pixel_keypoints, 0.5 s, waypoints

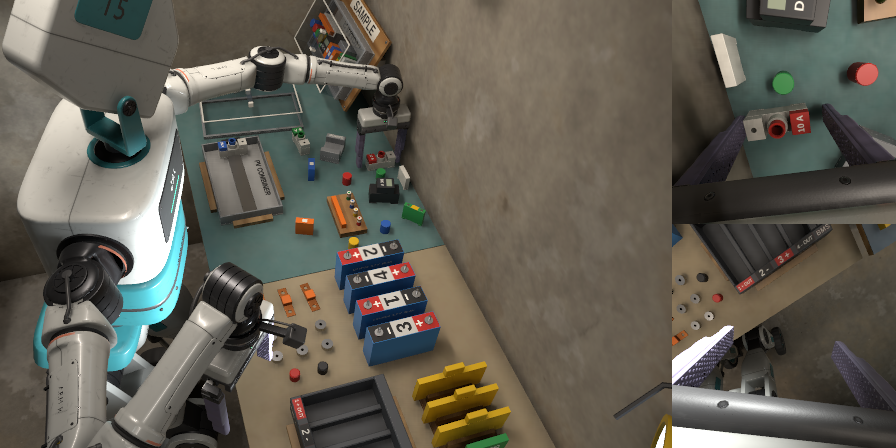R -145 258 992, -6 66 75, -40 67 -63, 128. L 115 -176 1719, -5 66 74, -96 16 -21, 97. Base. Camera 1187, 6 -66 -75

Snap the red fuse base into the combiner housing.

R403684500 L546351500526406502555399498 B500500500
